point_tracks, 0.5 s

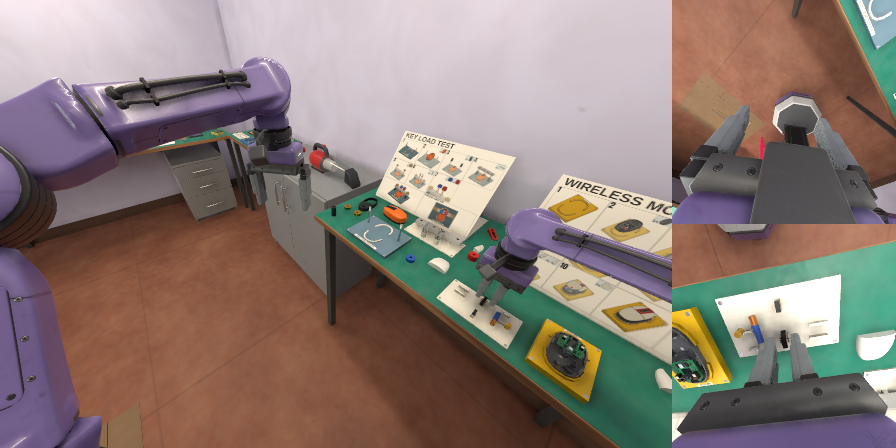R 376 177 555, 0 80 59, -64 -46 62, 21. L -116 -52 497, 0 80 60, 97 13 -18, 94. Base. Camera 1336, 0 -80 -60
0: (509.3, 260.2, 0.484)
1: (495.9, 300.0, 0.542)
2: (478.3, 289.0, 0.568)
10: (274.0, 144.6, 0.425)
11: (307.2, 202.3, 0.486)
12: (259.3, 196.5, 0.507)
base: (0.000, 0.000, 0.000)

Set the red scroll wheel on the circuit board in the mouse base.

0: (507.7, 262.9, 0.488)
1: (491.4, 300.0, 0.552)
2: (479.9, 292.8, 0.568)
10: (273.8, 144.6, 0.425)
11: (307.1, 202.4, 0.486)
12: (259.1, 196.5, 0.507)
